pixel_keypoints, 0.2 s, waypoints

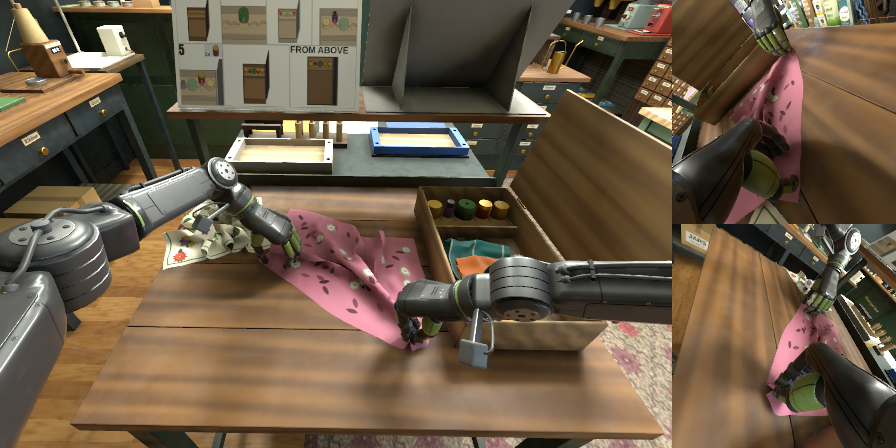R 131 196 547, -1 76 65, -81 -38 43, 0, tips 16 39 125, 20 51 126, 3 46 125, -13 47 121, -27 49 109. L -135 83 700, -2 75 66, -98 -13 12, 36, tips 15 -21 125, 21 -72 125, 4 -72 125, -13 -73 122, -27 -75 109. Base. Head 0 40. Camera 537, 1 -76 -65

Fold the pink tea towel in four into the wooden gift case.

R586602500t502531485i500483492m501494496r500500500l499501500 L433494505427551505454557504t500500500m500500500r500501500l500500500 B500500500
